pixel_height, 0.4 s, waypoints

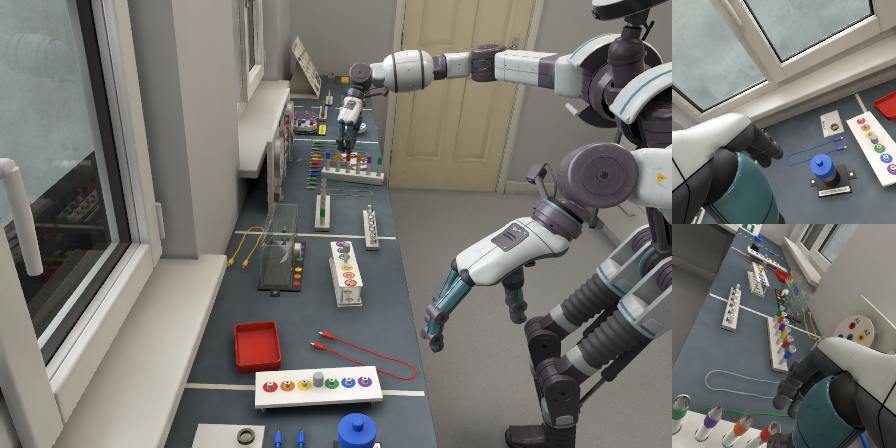R 72 647 1779, -2 100 -4, -43 -4 -90, 28, tips 21 34 153, 34 82 154, 9 82 154. L 218 468 585, 0 100 0, 94 0 34, 119, tips 22 14 152, 30 -130 154, 6 -130 154. Base. Camera 777, 2 48 88, 100 -4 0

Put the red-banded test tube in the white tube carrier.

R348155092500501499501t500500500i500500500m501500500 L476322308 B500500500
